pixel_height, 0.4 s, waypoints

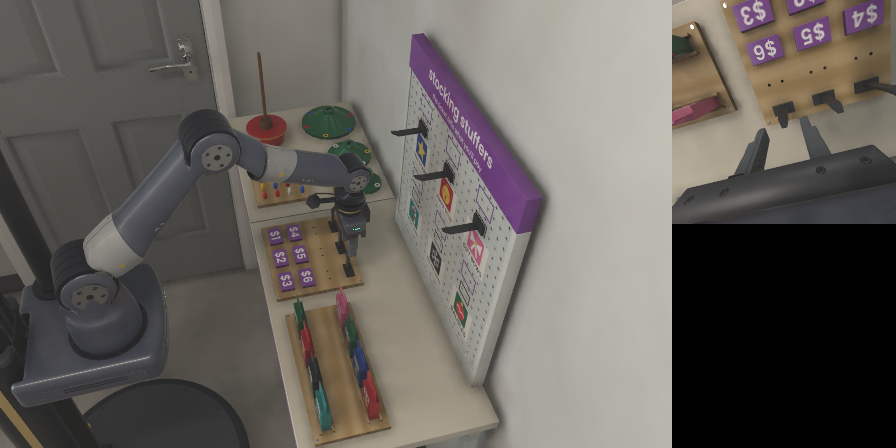R 27 1078 1009, 0 100 0, -24 0 97, 44. Base. Camera 1177, 0 71 71, 100 0 0

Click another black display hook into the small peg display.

R348265019500501500482 B500500500
